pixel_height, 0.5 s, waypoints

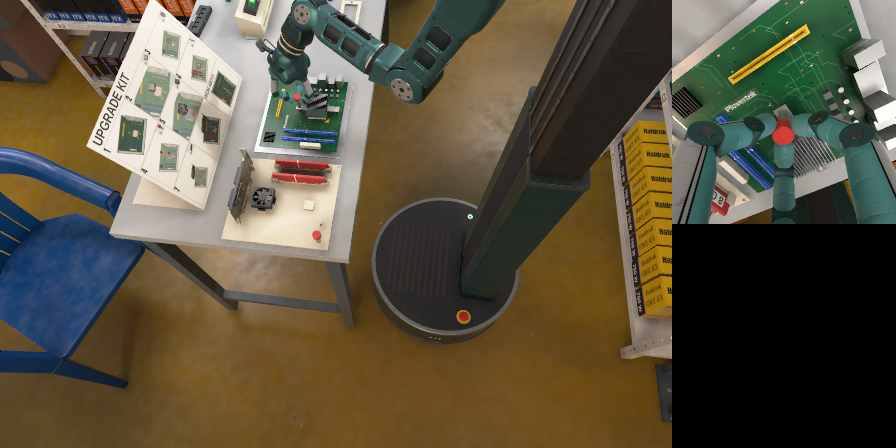R -177 904 773, 1 100 0, 94 -1 34, 15, tips 0 -17 151, 14 8 151, -13 8 151. Base. Camera 968, -8 91 41, 100 9 0

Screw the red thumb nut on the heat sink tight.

R296095064500535500502t500499500i501500500m499500500 B500500500
